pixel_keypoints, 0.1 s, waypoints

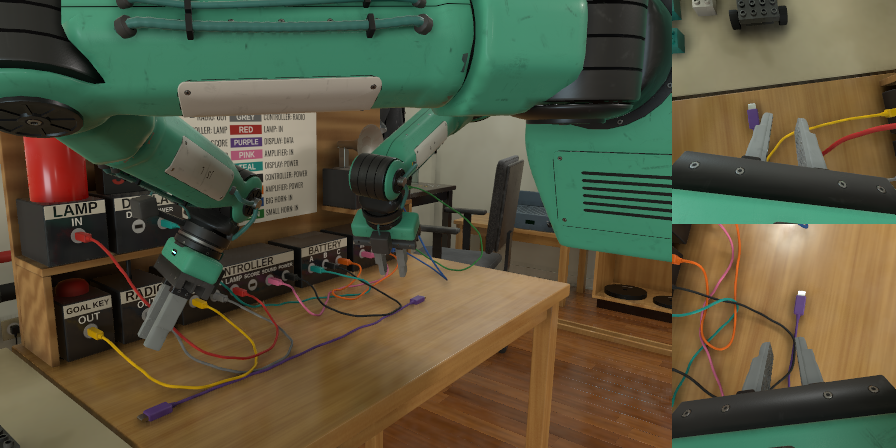R 106 82 1015, 19 76 62, 93 6 -36, 27. L -235 141 699, -44 89 -10, -50 -15 85, 27. Base. Camera 359, 0 -98 -19

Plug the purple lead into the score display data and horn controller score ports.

R552495529555565526577570519 L367557498319677486333695491 B500501500
